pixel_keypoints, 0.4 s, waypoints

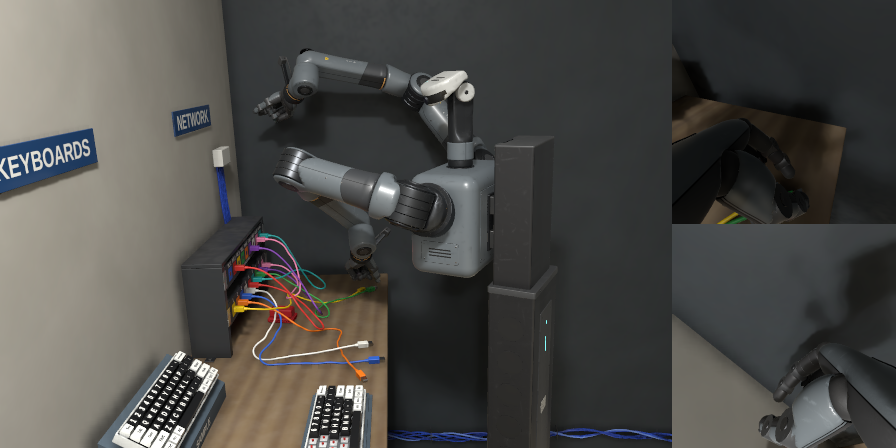R -229 -338 1836, -87 41 27, 30 1 95, 9, tips 26 28 124, 25 64 125, 6 44 75, -13 40 67. L 109 172 1866, 45 76 47, 61 12 -78, 9, tips 25 -28 124, 25 -64 125, 6 -43 75, -13 -40 67. Base. Camera 674, -5 -97 -25

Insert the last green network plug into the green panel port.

R458307500422333498428337503t499500500m500500500r500500500 L517549501538593499530589503t500500500i500499499r500500500 B500500500
